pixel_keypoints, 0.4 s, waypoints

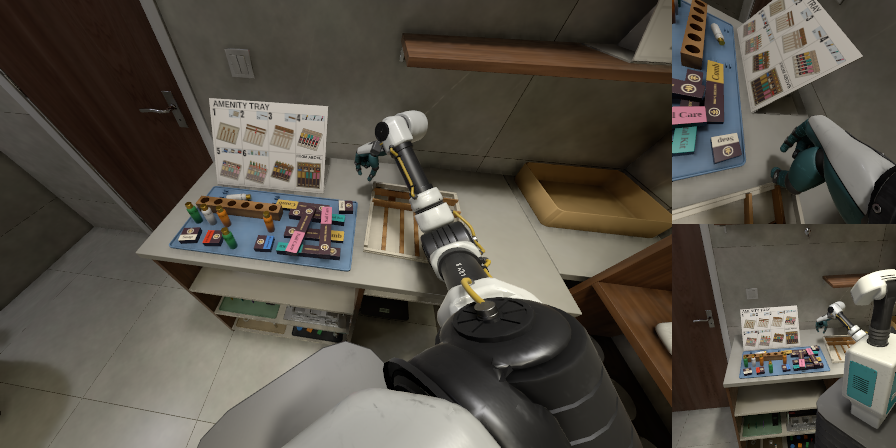R 98 -167 757, -2 66 75, -69 -55 46, 15, tips 15 26 124, 15 68 126, 6 43 74, -10 40 66, -21 39 59. Base. Head -32 47. Camera 579, 2 -65 -76

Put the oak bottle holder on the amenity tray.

R533376499531427503525423497t500500500i500500500m500500500r500500500l500500500 B470483641
